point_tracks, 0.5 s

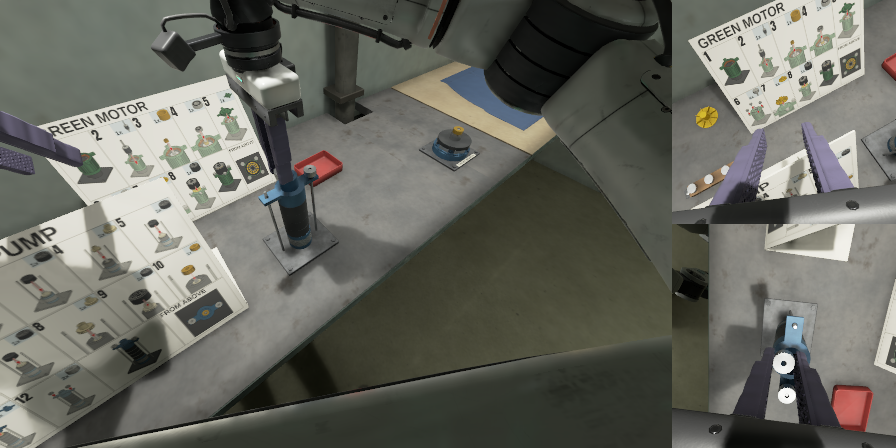R -96 -93 421, 0 61 79, -59 -64 50, 24. L -372 -83 311, -18 7 98, 95 -24 19, 43. Base. Camera 528, 0 -61 -79
0: (263.2, 98.9, 0.326)
1: (285.6, 176.3, 0.410)
2: (273.5, 162.9, 0.432)
10: (-107.7, 107.7, 0.193)
11: (72.4, 153.6, 0.316)
12: (14.0, 162.9, 0.305)
base: (0.000, 0.000, 0.000)

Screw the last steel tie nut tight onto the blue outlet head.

0: (252.3, 103.5, 0.324)
1: (273.7, 176.5, 0.414)
2: (267.7, 170.4, 0.423)
10: (-107.6, 107.6, 0.193)
11: (72.6, 153.5, 0.316)
12: (14.2, 162.8, 0.305)
